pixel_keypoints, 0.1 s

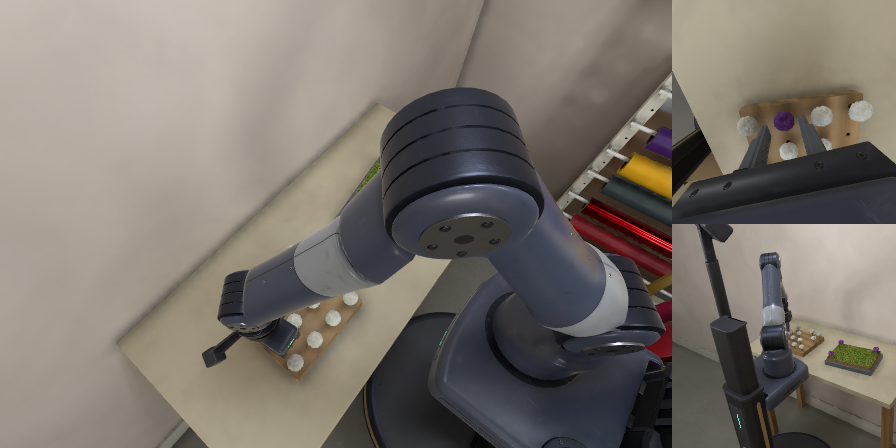R -120 220 672, 0 52 86, -85 -44 27, 41. Base. Camera 770, -1 -52 -86

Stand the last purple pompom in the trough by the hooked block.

R426648520450687517425661517 B500500500
